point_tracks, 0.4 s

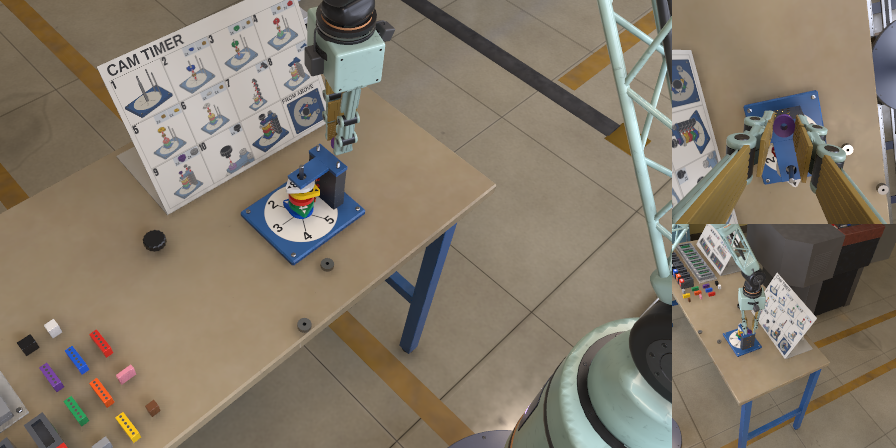R 5 -158 1218, -4 58 81, 39 76 -52, 26. Camera 1860, 5 -59 -80
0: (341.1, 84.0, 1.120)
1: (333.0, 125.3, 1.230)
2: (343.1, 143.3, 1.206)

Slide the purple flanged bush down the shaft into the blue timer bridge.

0: (306.6, 87.8, 1.072)
1: (297.9, 135.6, 1.174)
2: (313.6, 146.1, 1.161)
